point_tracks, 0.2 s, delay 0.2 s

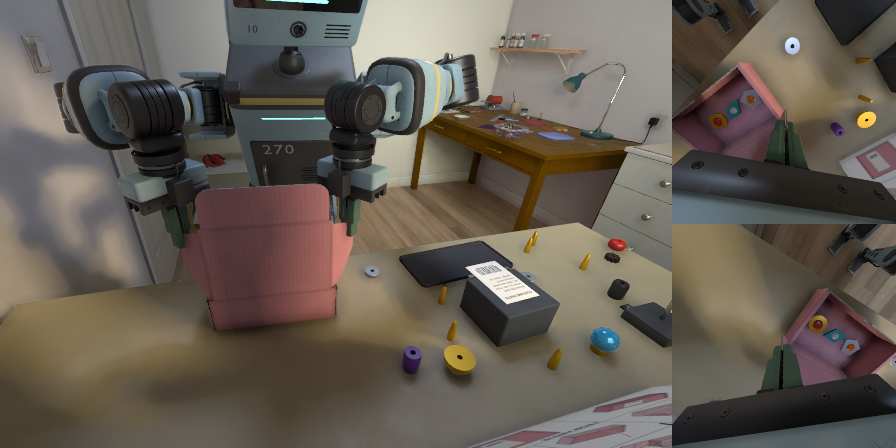R -258 25 536, -2 87 49, 55 -40 73, 2. L 23 7 582, -2 88 48, 80 30 -52, 2. Base. Camera 476, 2 -87 -49
0: (162.8, 169.2, 0.478)
1: (174.6, 240.7, 0.528)
2: (186.4, 235.0, 0.544)
10: (351.0, 162.6, 0.524)
11: (352.9, 228.7, 0.576)
12: (342.9, 224.9, 0.587)
base: (0.000, 0.000, 0.000)

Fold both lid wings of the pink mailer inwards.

0: (182.1, 166.1, 0.498)
1: (190.2, 235.1, 0.548)
2: (202.7, 232.7, 0.556)
10: (336.9, 161.1, 0.538)
11: (340.7, 225.3, 0.591)
12: (329.9, 224.5, 0.593)
